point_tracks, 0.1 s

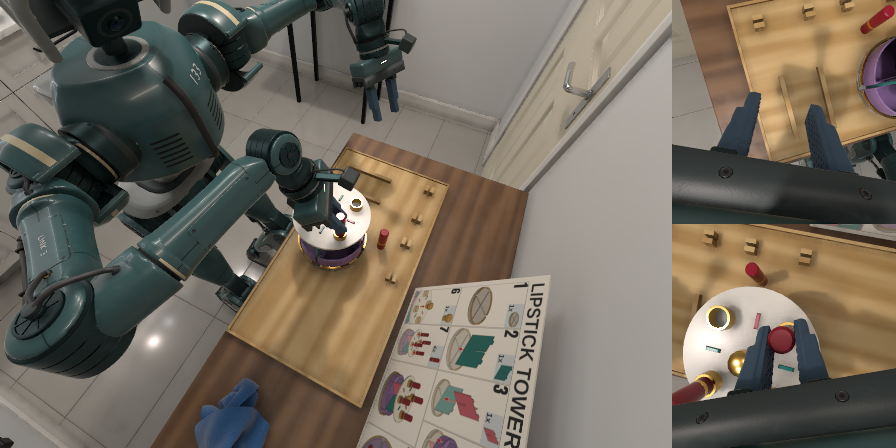R 8 -5 592, 45 46 76, -3 86 -50, 20. L 116 -263 718, 28 77 57, -80 52 -30, 42. Base. Camera 701, 0 -50 -86
0: (306.2, 186.0, 0.500)
1: (339.2, 211.6, 0.602)
2: (338.7, 229.4, 0.582)
10: (374.0, 54.4, 0.650)
11: (374.6, 115.6, 0.709)
12: (394.7, 104.7, 0.728)
base: (0.000, 0.000, 0.000)

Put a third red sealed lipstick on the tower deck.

0: (306.4, 187.5, 0.504)
1: (339.1, 217.0, 0.600)
2: (338.8, 225.9, 0.590)
10: (373.9, 54.4, 0.650)
11: (374.6, 115.6, 0.709)
12: (394.7, 104.7, 0.728)
